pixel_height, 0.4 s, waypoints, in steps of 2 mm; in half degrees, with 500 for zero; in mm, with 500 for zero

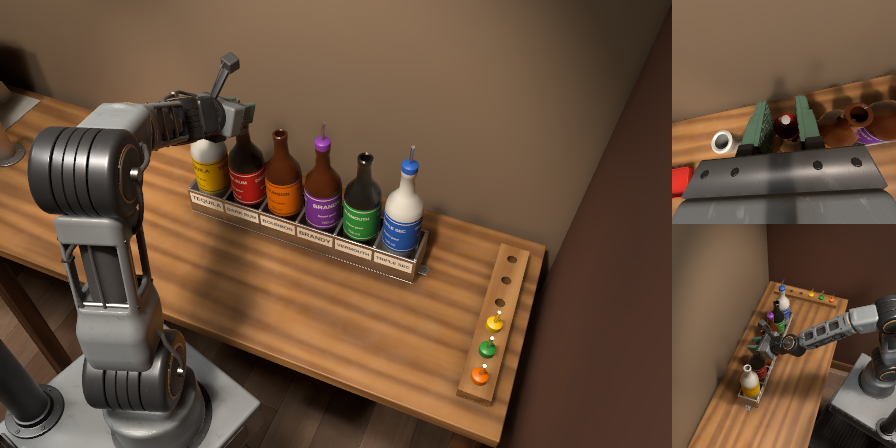R -177 728 916, 39 50 78, 90 0 -45, 28. Camera 1844, 0 76 66, 100 -1 0

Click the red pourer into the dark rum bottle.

R239107561500500500488
